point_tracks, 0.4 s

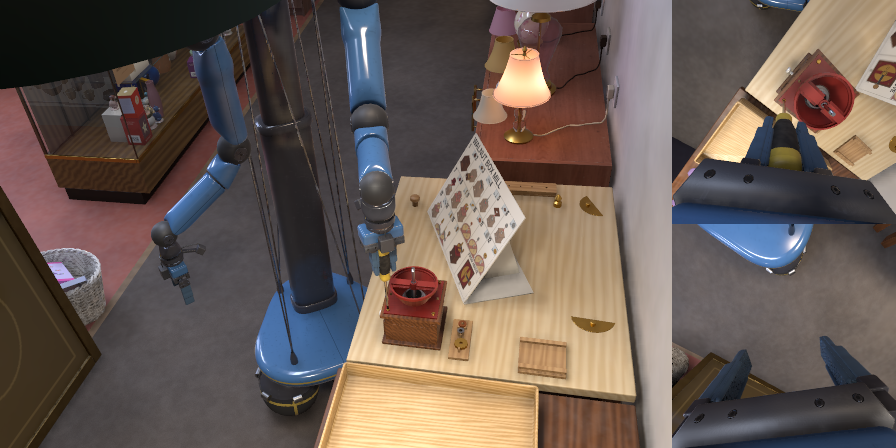R -471 204 2078, 10 79 61, 53 48 -70, 94. L 112 99 1582, 11 79 61, 96 -25 15, 30. Base. Camera 2111, -10 -78 -61
0: (172.3, 260.0, 2.004)
1: (175.3, 279.4, 2.118)
2: (188.9, 299.7, 2.038)
10: (379.2, 225.1, 1.509)
11: (393.0, 262.5, 1.586)
12: (372.8, 268.1, 1.578)
base: (0.000, 0.000, 0.000)

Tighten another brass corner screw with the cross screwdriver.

0: (172.3, 260.2, 2.004)
1: (175.3, 279.5, 2.117)
2: (188.9, 299.9, 2.037)
10: (379.9, 226.2, 1.511)
11: (386.7, 268.0, 1.578)
12: (379.8, 264.9, 1.590)
